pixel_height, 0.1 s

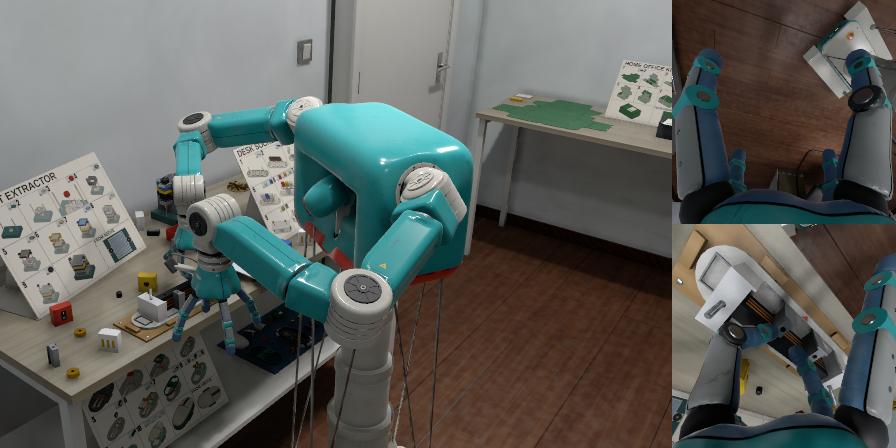R -307 823 1496, 2 100 0, -58 1 -82, 19, tips 0 -16 123, 90 0 114, 0 16 123, -96 0 109. L -181 694 1064, 0 100 0, -44 0 90, 126, tips 0 73 123, 73 0 123, 0 -73 123, -73 0 123. Base. Camera 912, 2 41 91, 100 -4 0

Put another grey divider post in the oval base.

R193262116500500500501t500500500i502500497m500499500r500500500 L217326218 B500500500
